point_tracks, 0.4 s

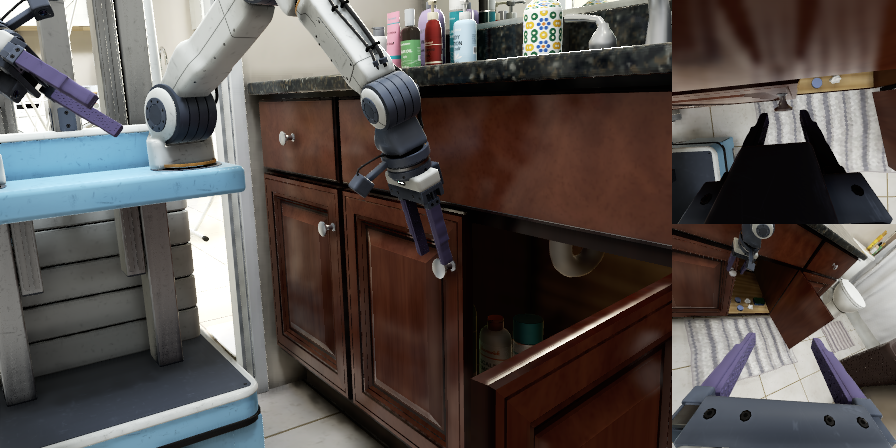R -285 -134 748, 85 51 -10, 2 -22 -98, 80. L 148 41 949, 30 86 41, 51 22 -83, 44. Camera 797, -5 -98 -21
0: (17.7, 63.4, 0.760)
1: (111.8, 127.2, 0.797)
2: (82.5, 94.5, 0.700)
10: (412.4, 180.1, 0.900)
11: (446.1, 255.5, 0.922)
12: (419.3, 244.8, 0.976)

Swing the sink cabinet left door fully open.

0: (17.7, 63.4, 0.760)
1: (111.8, 127.2, 0.797)
2: (82.5, 94.4, 0.700)
10: (420.6, 201.9, 0.916)
11: (453.6, 275.4, 0.939)
12: (426.9, 263.8, 0.992)
